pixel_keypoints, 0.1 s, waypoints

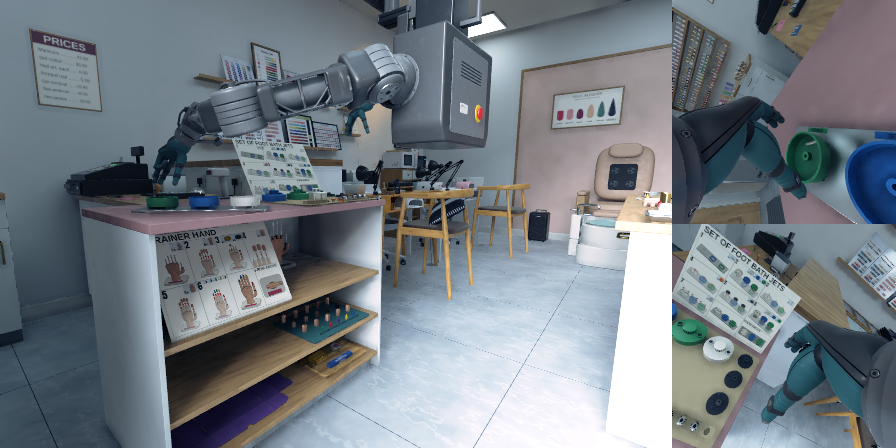R 96 -419 1567, 0 99 15, -76 -9 65, 96, tips 15 -12 123, 21 106 124, 4 106 125, -13 107 122. L -525 -134 1067, -26 96 -12, 76 13 -63, 96, tips 15 12 123, 24 -105 124, 6 -106 125, -10 -40 66. Base. Camera 916, 0 -99 -15

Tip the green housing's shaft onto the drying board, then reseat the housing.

R520321500 L354390520341438501329436512t500499500i500500500m500500500r500500499 B499500500
